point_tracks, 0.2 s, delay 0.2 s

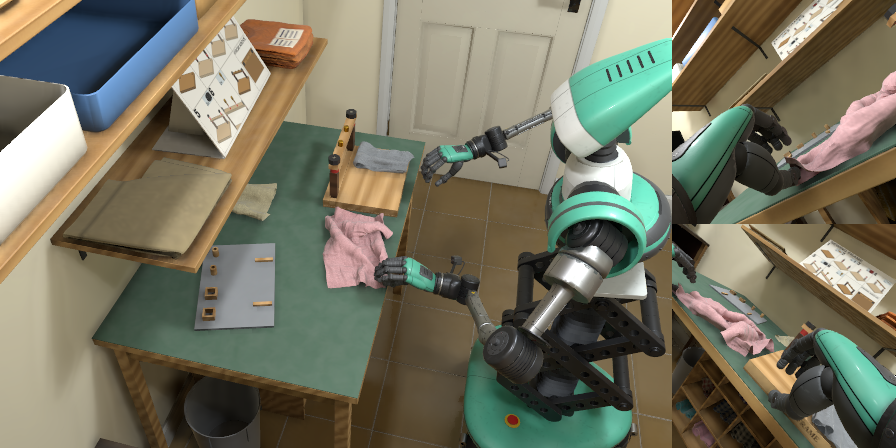R 291 -131 1913, -56 72 42, -77 -27 -57, 30, tips 15 24 124, 21 69 125, 4 69 125, -13 69 122, -28 71 109. L 125 138 1694, -86 27 44, 49 70 52, 31, tips 15 -23 125, 21 -68 126, 4 -69 125, -12 -70 121, -27 -74 109. Base. Camera 1286, 0 -74 -67
0: (458.0, 148.4, 1.863)
1: (438.0, 181.7, 1.927)
2: (426.6, 176.5, 1.899)
3: (0.015, 0.024, 0.124)
4: (0.021, 0.069, 0.125)
5: (0.004, 0.069, 0.125)
6: (-0.013, 0.069, 0.122)
7: (-0.028, 0.071, 0.109)
10: (423.7, 264.5, 1.641)
11: (386.3, 281.6, 1.707)
12: (377.7, 268.9, 1.680)
13: (0.015, -0.023, 0.125)
14: (0.021, -0.068, 0.126)
15: (0.004, -0.069, 0.125)
16: (-0.012, -0.070, 0.121)
17: (-0.027, -0.074, 0.109)
base: (0.000, 0.000, 0.000)

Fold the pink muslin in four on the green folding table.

0: (458.0, 148.4, 1.863)
1: (438.1, 181.7, 1.928)
2: (426.6, 176.5, 1.899)
6: (-0.012, 0.069, 0.122)
7: (-0.028, 0.072, 0.110)
10: (423.7, 264.4, 1.641)
11: (385.1, 279.6, 1.703)
12: (379.1, 270.8, 1.685)
13: (0.014, -0.031, 0.125)
14: (0.021, -0.058, 0.126)
15: (0.004, -0.061, 0.125)
16: (-0.012, -0.062, 0.121)
17: (-0.027, -0.066, 0.109)
